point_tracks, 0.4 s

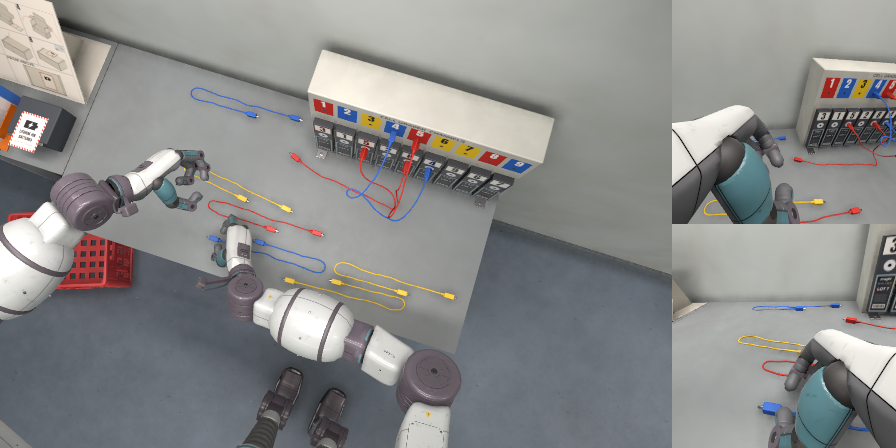R -311 41 1275, -56 -6 83, 32 -94 15, 13, tips 24 35 133, 26 82 135, 8 55 92. L -293 -80 1047, 57 32 76, -24 95 -21, 13, tips 24 -34 134, 26 -82 135, 9 -54 93. Base. Camera 1286, -1 -15 -99
0: (236.8, 242.5, 1.176)
1: (217.3, 244.0, 1.272)
2: (221.7, 232.5, 1.277)
3: (0.024, 0.035, 0.133)
4: (0.026, 0.082, 0.135)
5: (0.008, 0.055, 0.092)
10: (156.0, 165.0, 0.957)
11: (200.4, 194.0, 1.044)
12: (204.8, 180.2, 1.051)
13: (0.024, -0.034, 0.134)
14: (0.026, -0.082, 0.135)
15: (0.009, -0.054, 0.093)
base: (0.000, 0.000, 0.000)

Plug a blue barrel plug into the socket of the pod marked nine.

0: (232.4, 242.2, 1.197)
1: (213.6, 243.9, 1.294)
2: (217.8, 232.4, 1.298)
5: (0.008, 0.055, 0.093)
10: (155.6, 164.9, 0.957)
11: (200.1, 194.0, 1.044)
12: (204.5, 180.1, 1.051)
13: (0.024, -0.034, 0.133)
14: (0.026, -0.081, 0.135)
15: (0.009, -0.054, 0.092)
